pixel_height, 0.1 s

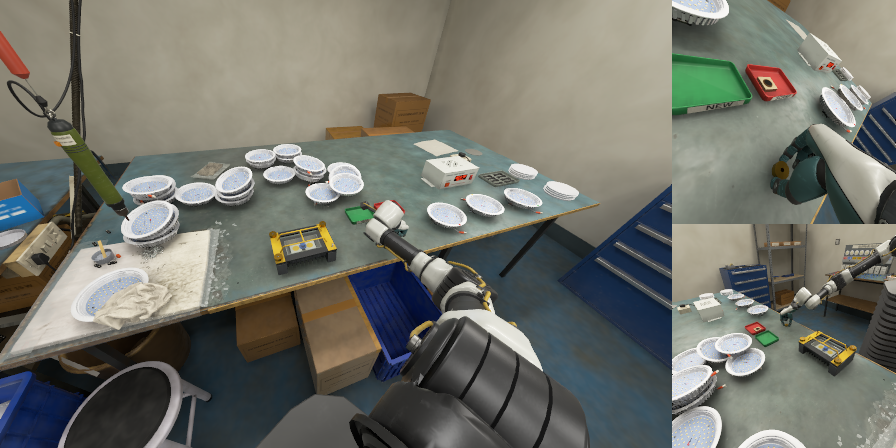R 243 627 642, 0 100 0, 64 0 77, 11, tips 15 28 125, 15 66 126, 7 43 74, -10 40 66, -21 39 59. Base. Head -45 38. Camera 643, 3 66 75, 100 -5 0

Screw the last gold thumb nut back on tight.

R387238015500500500489t501512495i502489495m500500497r500500497l500500498 B500500500
